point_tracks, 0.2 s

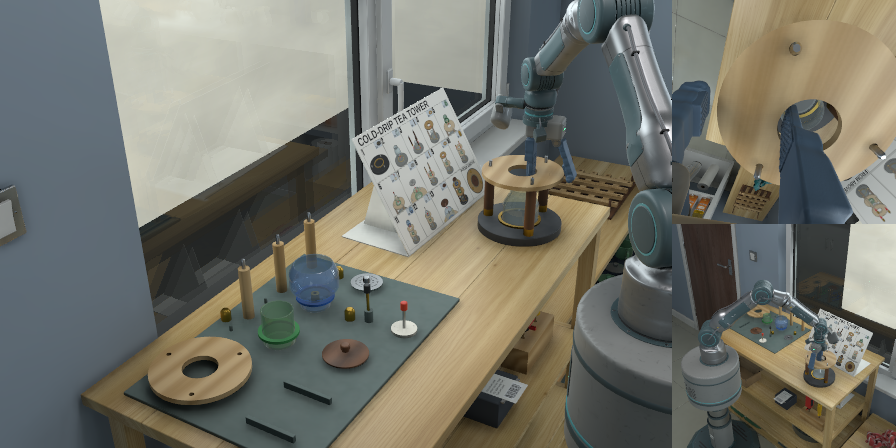R 467 -115 1917, 4 88 47, -90 -17 40, 76. Base. Camera 946, -4 -89 -46
0: (536.8, 126.6, 1.861)
1: (553.6, 177.4, 1.898)
2: (512.9, 171.5, 1.936)
base: (0.000, 0.000, 0.000)

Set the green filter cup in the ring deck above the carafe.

0: (537.2, 121.6, 1.855)
1: (554.1, 172.7, 1.892)
2: (513.3, 166.8, 1.931)
